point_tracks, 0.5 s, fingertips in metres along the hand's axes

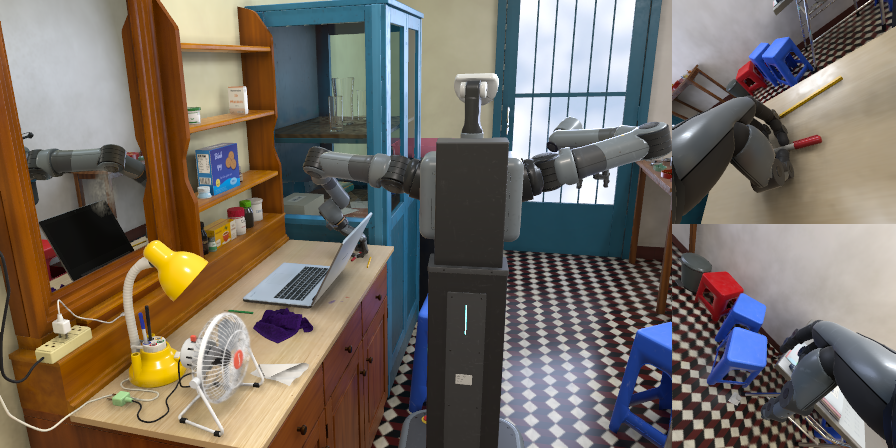R 904 -139 1944, 4 96 27, 100 -1 -9, 52, tips 16 -1 124, 28 93 125, 6 43 74, -13 41 66. L 84 134 2213, 4 96 28, -100 2 5, 0, tips 17 -34 107, 24 -53 109, 6 -44 68, -13 -40 61. Base. Camera 741, -3 -96 -28
0: (595.5, 149.2, 1.912)
1: (581.8, 183.5, 1.948)
2: (603.1, 183.1, 1.941)
3 thumb: (0.016, -0.001, 0.124)
4 index: (0.028, 0.093, 0.125)
5 middle: (0.006, 0.043, 0.074)
6 ring: (-0.013, 0.041, 0.066)
10: (355.2, 227.8, 2.180)
11: (353.5, 256.6, 2.214)
12: (358.5, 256.5, 2.213)
13 thumb: (0.017, -0.034, 0.107)
14 index: (0.024, -0.053, 0.109)
15 middle: (0.006, -0.044, 0.068)
16 ring: (-0.013, -0.040, 0.061)
base: (0.000, 0.000, 0.000)

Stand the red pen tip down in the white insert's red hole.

0: (595.4, 149.2, 1.912)
1: (581.6, 183.5, 1.948)
2: (603.0, 183.1, 1.941)
5 middle: (0.006, 0.043, 0.075)
10: (355.0, 223.7, 2.175)
11: (353.2, 252.6, 2.209)
12: (358.3, 252.5, 2.208)
13 thumb: (0.018, -0.039, 0.106)
14 index: (0.025, -0.050, 0.107)
15 middle: (0.006, -0.044, 0.064)
16 ring: (-0.013, -0.041, 0.057)
